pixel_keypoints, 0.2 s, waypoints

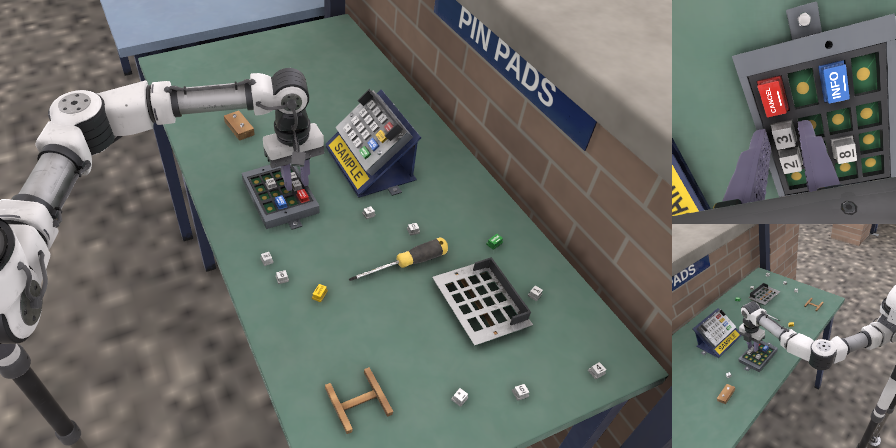R -82 -89 1276, 1 68 73, -92 29 -26, 26. Base. Camera 913, 1 -68 -73

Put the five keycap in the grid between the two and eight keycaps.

R456366498 B500500500
